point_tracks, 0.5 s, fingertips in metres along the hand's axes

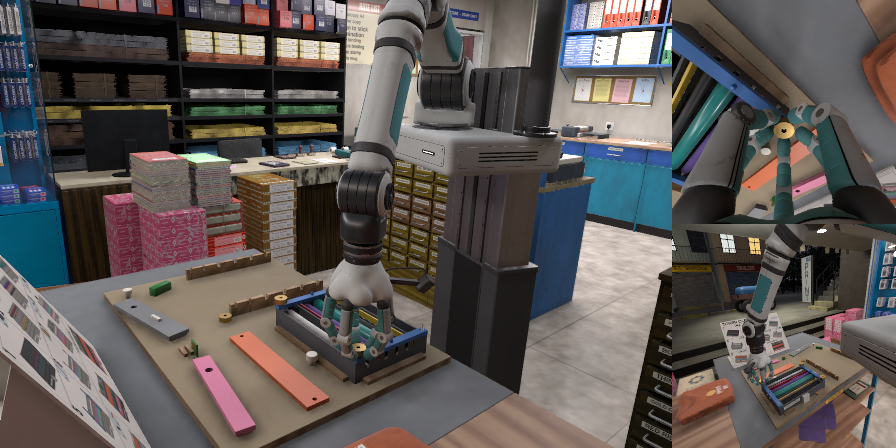R 36 197 794, -3 96 27, -89 10 -44, 28, tips 0 -21 146, 20 -7 146, 14 18 146, -13 17 146, -21 -7 147. Base. Camera 485, 2 -96 -27
0: (360.4, 275.6, 0.762)
1: (370.3, 341.9, 0.804)
2: (344.5, 348.1, 0.784)
3 thumb: (0.000, -0.021, 0.146)
4 index: (0.020, -0.007, 0.146)
5 middle: (0.014, 0.018, 0.146)
6 ring: (-0.013, 0.017, 0.146)
7 little: (-0.021, -0.007, 0.147)
base: (0.000, 0.000, 0.000)

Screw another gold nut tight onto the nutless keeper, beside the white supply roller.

0: (359.9, 275.7, 0.761)
1: (357.5, 337.6, 0.817)
2: (357.0, 353.1, 0.770)
3 thumb: (0.000, -0.023, 0.147)
4 index: (0.021, -0.007, 0.147)
6 ring: (-0.013, 0.018, 0.146)
7 little: (-0.022, -0.007, 0.147)
